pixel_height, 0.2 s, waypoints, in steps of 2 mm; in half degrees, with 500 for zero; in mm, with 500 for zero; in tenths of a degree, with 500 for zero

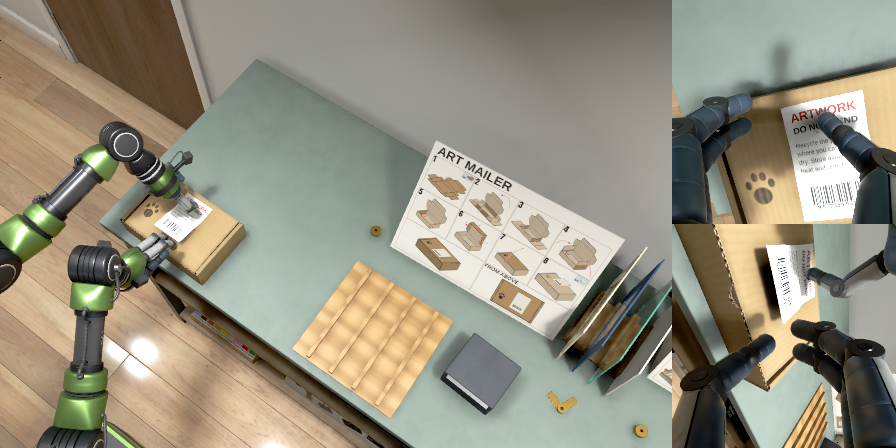R -378 1297 579, 45 60 66, 43 -80 43, 13, tips 0 -16 145, 12 14 147, -12 14 146. L -357 1319 734, 18 95 27, 59 12 -80, 57, tips 0 38 146, 12 -35 147, -12 -36 147. Base. Camera 2207, 0 90 44, 100 0 0

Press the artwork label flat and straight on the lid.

R183267462515506508501t500499499i500499499m500500500 L182195439508477504504t500503501i500500500m500500500 B500501500
